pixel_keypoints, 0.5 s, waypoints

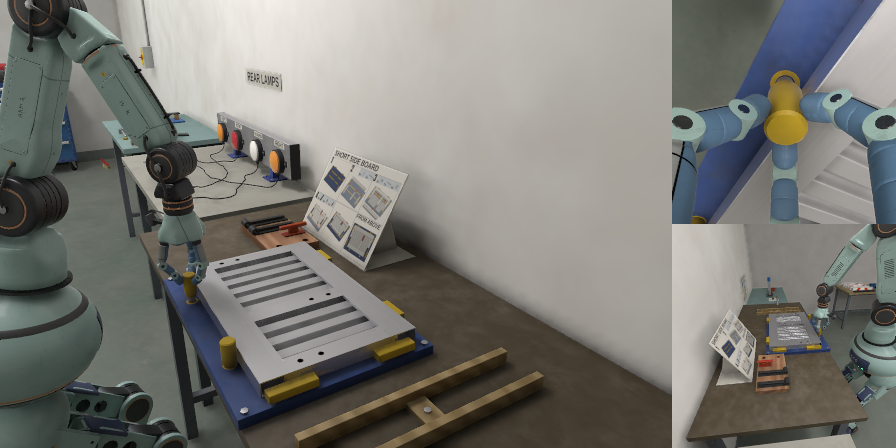R -316 112 1070, 2 93 37, 87 -20 45, 22, tips 0 -18 147, 17 10 146, -16 10 146. Base. Camera 1347, -1 -93 -37

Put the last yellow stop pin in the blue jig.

R346509506348588509360584502t500514494i484489491m516491491 B500500500
